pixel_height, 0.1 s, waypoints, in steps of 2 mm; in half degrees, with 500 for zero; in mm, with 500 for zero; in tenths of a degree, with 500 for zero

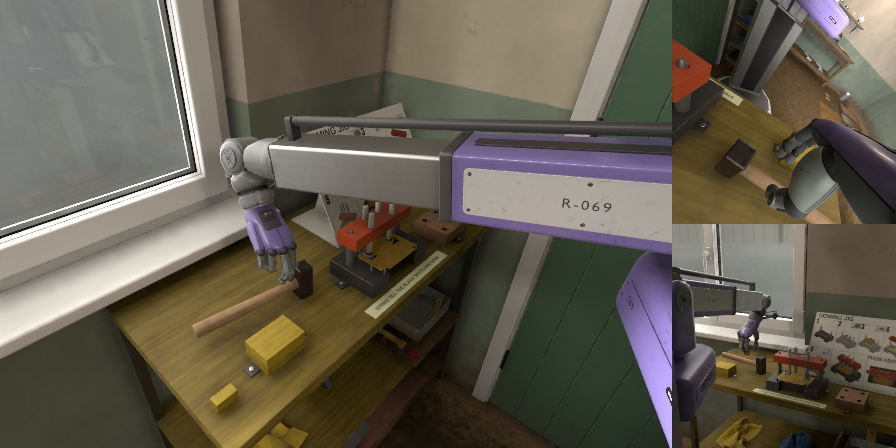R -99 506 609, -6 100 5, 59 8 -81, 38, tips 15 21 122, 23 74 123, 6 74 123, -8 31 78, -18 32 70. Base. Camera 1367, 1 55 84, 100 -3 0

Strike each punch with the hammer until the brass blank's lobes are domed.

R254284421501475502499t500500500i500500500m500500500r500500499l500500500 B501500500
